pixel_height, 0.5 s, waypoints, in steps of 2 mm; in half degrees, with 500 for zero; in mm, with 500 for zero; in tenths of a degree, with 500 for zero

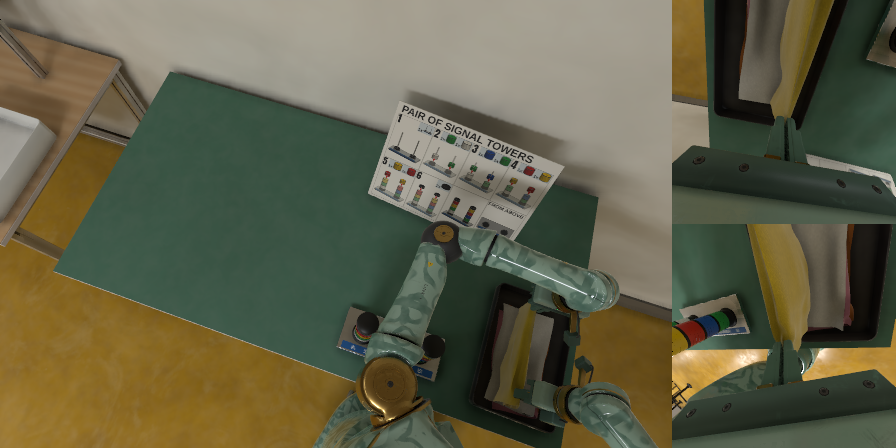R 404 1037 -11, -32 94 11, 89 34 -30, 2. L 471 1037 182, -6 100 3, -94 -7 32, 2. Base. Camera 2005, 0 94 35, 100 0 0

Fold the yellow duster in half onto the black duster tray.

R504388486497501492502 L522300486497501493501 B500500500
